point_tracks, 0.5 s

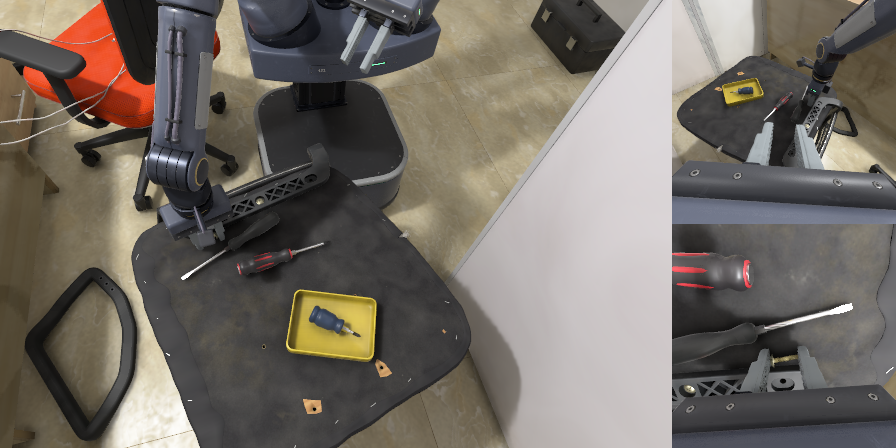R -248 28 804, -6 51 86, -86 41 -30, 34. L 34 -269 674, -47 88 12, -84 -48 23, 26. Camera 1275, 6 -51 -86
0: (193.7, 203.5, 0.701)
1: (221.2, 231.6, 0.812)
2: (195.2, 243.1, 0.796)
10: (391.3, -9.7, 0.660)
11: (343.9, 53.7, 0.679)
12: (368.1, 64.7, 0.669)

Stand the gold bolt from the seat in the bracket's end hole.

0: (179.6, 209.2, 0.686)
1: (208.7, 236.6, 0.798)
2: (183.8, 249.2, 0.781)
10: (391.3, -9.6, 0.660)
11: (343.9, 53.7, 0.679)
12: (368.1, 64.8, 0.669)
